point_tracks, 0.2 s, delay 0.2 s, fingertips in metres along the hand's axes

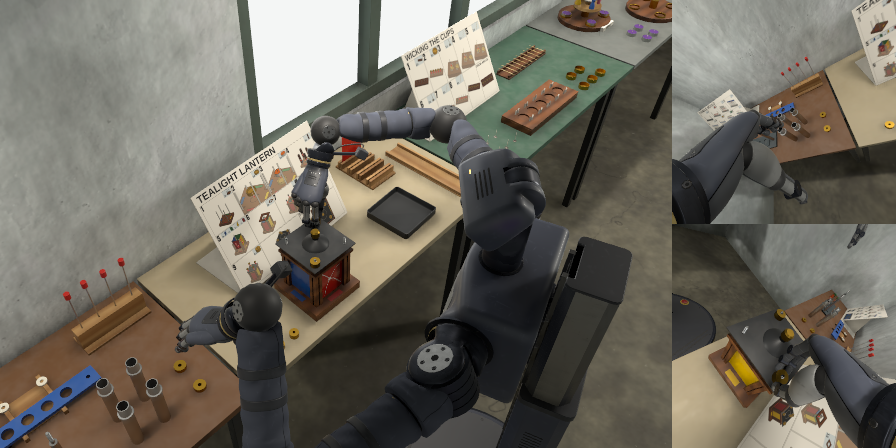R -50 -14 1583, 0 71 70, -37 65 -66, 16, tips 16 31 125, 24 61 125, 6 63 125, -10 43 56, -22 42 51. L -203 221 1115, 0 71 70, 90 31 -32, 96, tips 15 12 123, 21 -106 124, 4 -106 125, -13 -107 122, -28 -104 102. Base. Camera 1287, 0 -71 -70
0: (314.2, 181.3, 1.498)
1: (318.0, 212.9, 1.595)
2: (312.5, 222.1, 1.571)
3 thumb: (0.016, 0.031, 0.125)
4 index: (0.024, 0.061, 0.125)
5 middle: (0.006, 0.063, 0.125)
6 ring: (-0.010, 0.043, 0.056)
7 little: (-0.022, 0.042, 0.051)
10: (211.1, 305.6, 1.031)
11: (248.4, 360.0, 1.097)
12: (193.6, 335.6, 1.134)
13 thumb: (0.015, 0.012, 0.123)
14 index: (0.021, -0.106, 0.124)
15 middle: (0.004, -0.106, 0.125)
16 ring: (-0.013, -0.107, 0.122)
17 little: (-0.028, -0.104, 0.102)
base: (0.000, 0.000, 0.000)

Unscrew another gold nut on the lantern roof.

0: (313.7, 180.9, 1.500)
1: (316.1, 214.4, 1.591)
2: (313.6, 220.1, 1.576)
3 thumb: (0.014, 0.047, 0.120)
4 index: (0.022, 0.053, 0.123)
5 middle: (0.006, 0.054, 0.122)
7 little: (-0.021, 0.041, 0.051)
10: (210.9, 305.6, 1.032)
11: (248.3, 360.0, 1.097)
12: (193.5, 335.6, 1.134)
